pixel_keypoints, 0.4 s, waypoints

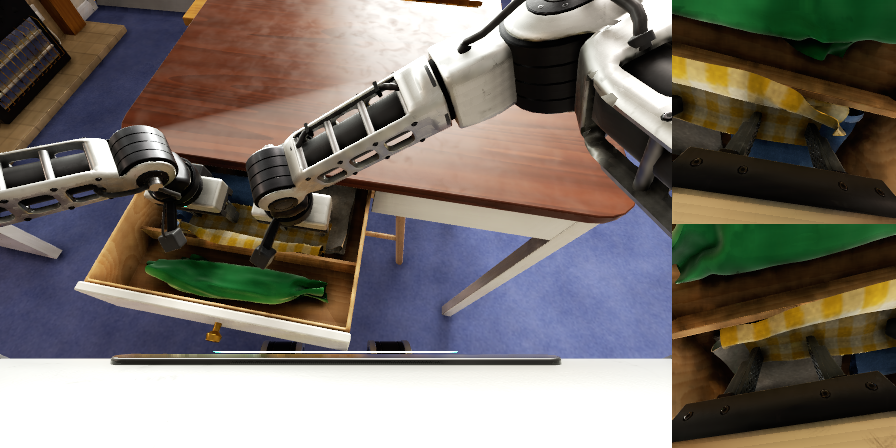R -60 5 556, 4 27 96, -98 -15 9, 60. L -224 -20 570, 4 28 96, -98 -16 8, 60. Base. Head 0 62. Camera 1191, 0 -47 -88

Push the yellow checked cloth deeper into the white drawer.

R455468508488502510448492508 L347444503360478502400487502 B500500500 E500499
